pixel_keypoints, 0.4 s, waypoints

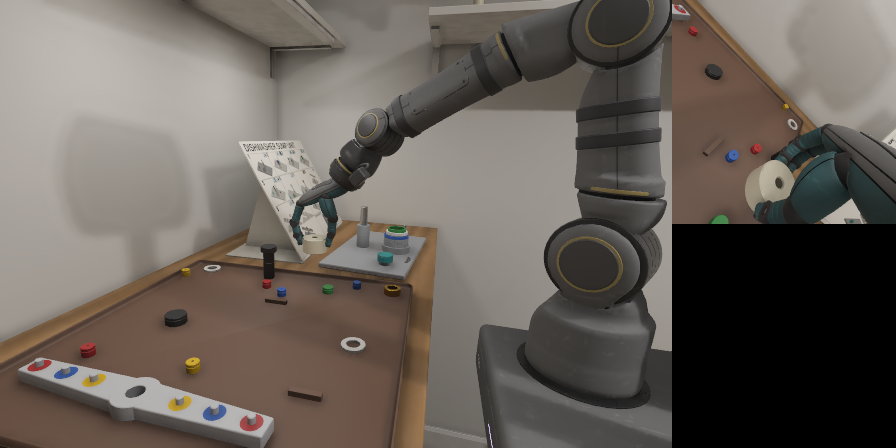R -39 27 665, -3 97 23, -94 -11 31, 36, tips 12 13 104, 20 62 105, 6 62 105. Base. Camera 283, 3 -97 -23

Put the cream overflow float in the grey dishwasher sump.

R540403647547493641529489642t501512498i499494499m500494498 B500500500
